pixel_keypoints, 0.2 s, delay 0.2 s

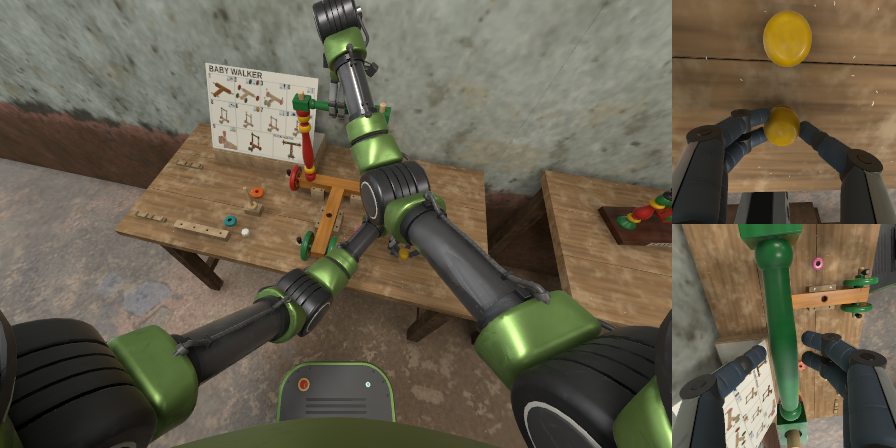R 13 -313 738, -2 56 83, -24 80 -55, 35, tips 0 -27 145, 12 26 147, -12 25 147. L 223 94 895, 4 55 83, 95 22 -20, 26, tips 0 21 144, 12 -22 146, -12 -22 147. Base. Head 0 57. Camera 841, 0 -54 -84

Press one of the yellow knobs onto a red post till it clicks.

R506256500506316503501335497t500500500i500501500m500500500 L568500468568532474559530470t500472486i500524490m500526489 B500500500
